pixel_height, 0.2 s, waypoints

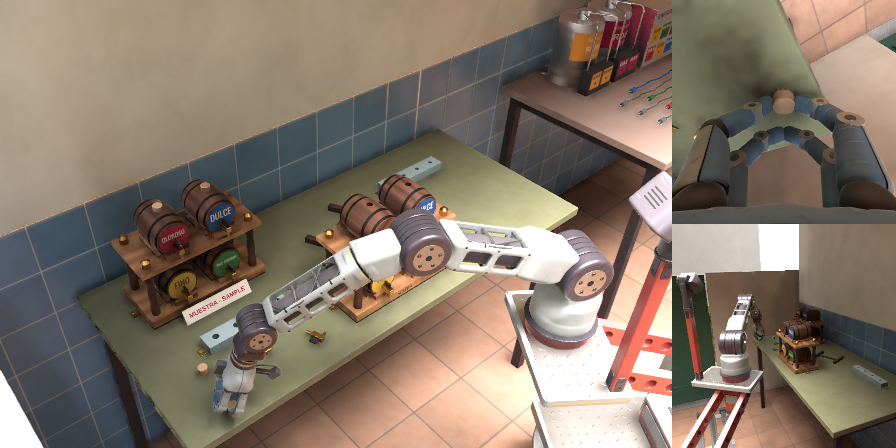R -244 1296 959, -34 94 -6, 16 0 -99, 17, tips 18 -17 145, 18 17 146, -18 5 141, -18 -5 141. Base. Camera 1329, 0 63 78, 100 0 0

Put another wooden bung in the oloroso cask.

R227396043500501499486t500528486i500461477m500475484r500525484 B500500500
